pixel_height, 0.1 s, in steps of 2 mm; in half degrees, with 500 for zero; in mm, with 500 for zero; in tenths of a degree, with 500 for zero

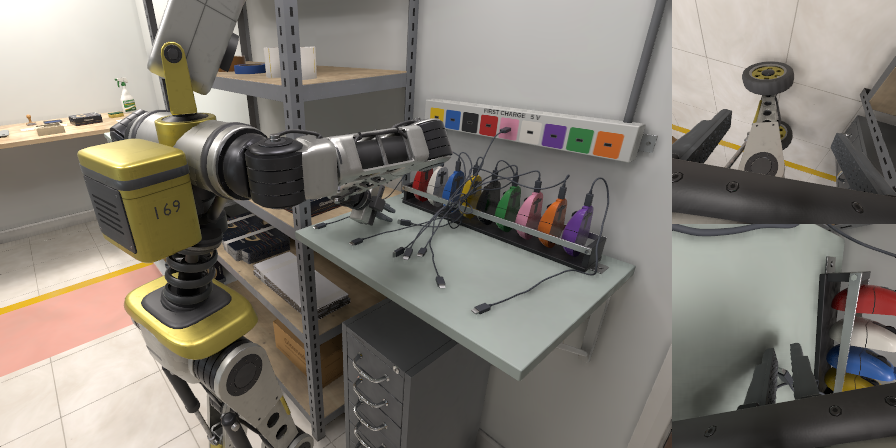R 133 463 1021, 66 59 47, 35 -79 51, 16. L -459 885 1010, 9 92 -38, 80 16 58, 110. Base. Camera 1408, -1 43 90, 100 3 0

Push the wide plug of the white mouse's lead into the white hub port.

R388213473500500500507 B500500500
